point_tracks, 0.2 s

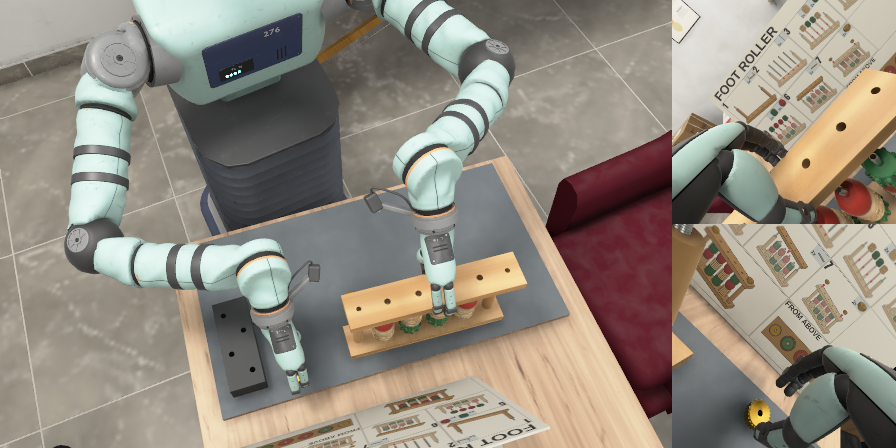R -64 232 1049, 5 50 86, 25 83 -50, 40, tips 13 13 104, 18 66 105, 4 66 105. L 144 97 958, 6 51 86, -25 -83 50, 50, tips 12 -9 105, 18 -71 105, 4 -72 105. Camera 1077, -5 -50 -86
0: (287.1, 340.1, 0.945)
1: (291.6, 348.7, 1.064)
2: (299.7, 383.4, 1.034)
3: (0.013, 0.013, 0.104)
4: (0.018, 0.066, 0.105)
5: (0.004, 0.066, 0.105)
10: (438.0, 250.1, 0.855)
11: (424.2, 267.7, 0.976)
12: (439.6, 309.1, 0.941)
13: (0.012, -0.009, 0.105)
14: (0.018, -0.071, 0.105)
15: (0.004, -0.072, 0.105)

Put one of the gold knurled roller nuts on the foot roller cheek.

0: (287.4, 339.6, 0.945)
1: (291.9, 348.2, 1.064)
2: (300.0, 382.9, 1.034)
3: (0.012, 0.013, 0.104)
10: (433.9, 241.0, 0.865)
11: (422.1, 263.7, 0.982)
12: (434.3, 295.8, 0.955)
13: (0.014, -0.037, 0.098)
14: (0.017, -0.053, 0.103)
15: (0.004, -0.061, 0.103)
